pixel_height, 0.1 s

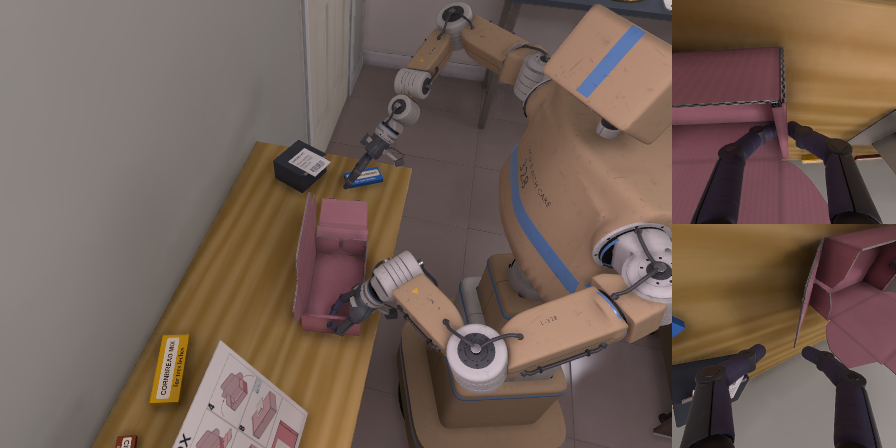R 40 946 941, -59 70 -41, -9 -56 -82, 42, tips 0 -30 146, 0 29 147. L -3 1009 557, -55 83 6, -11 0 -99, 2, tips 0 9 145, 0 -10 145. Base. Camera 1067, 0 77 64, 100 -1 0

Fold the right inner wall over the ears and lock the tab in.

R347182115500500500501i500500500 L332320052500500499498t500472484i500544465 B500500500
